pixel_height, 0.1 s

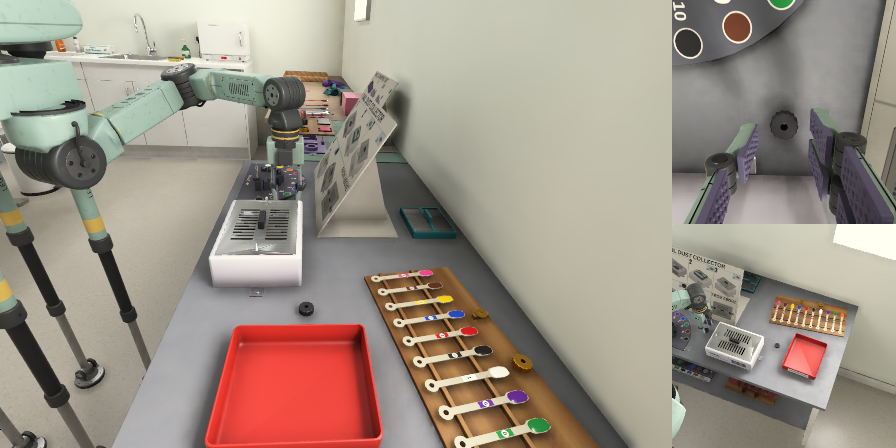R -106 367 763, 0 100 0, 99 0 10, 40. Base. Camera 415, 3 50 87, 100 -5 0

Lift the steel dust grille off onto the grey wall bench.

R286187072500500500500
